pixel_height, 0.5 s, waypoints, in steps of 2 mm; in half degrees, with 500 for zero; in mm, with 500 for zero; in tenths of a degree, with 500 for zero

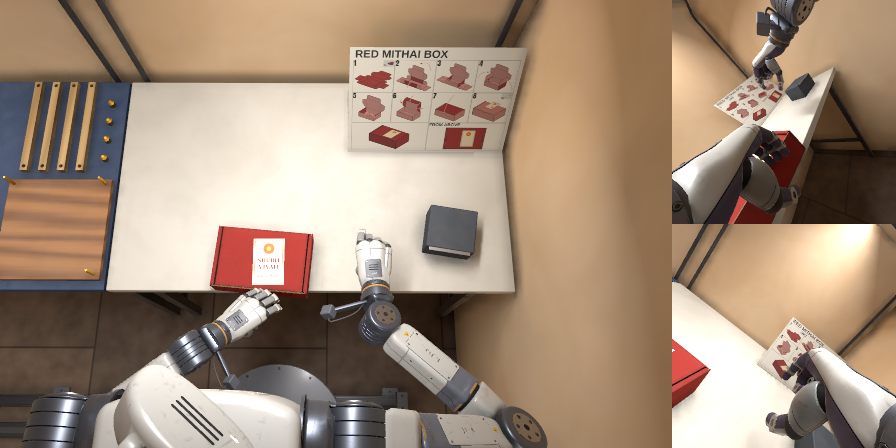R 64 1226 321, -2 87 50, -5 -50 87, 34, tips 15 13 124, 15 80 125, 7 44 74, -10 40 66, -22 39 60. L -162 1307 176, 27 94 22, -71 34 -61, 43, tips 15 -18 124, 21 -76 125, 4 -76 125, -12 -77 122, -28 -79 109. Base. Camera 2188, 0 96 29, 100 0 0

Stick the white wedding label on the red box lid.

R362247481500500500499t499500500i500500500m500500500r500500500l500500500 L269316419508481494509t500504500i500496500m500496500r500496500l500496500 B500500500
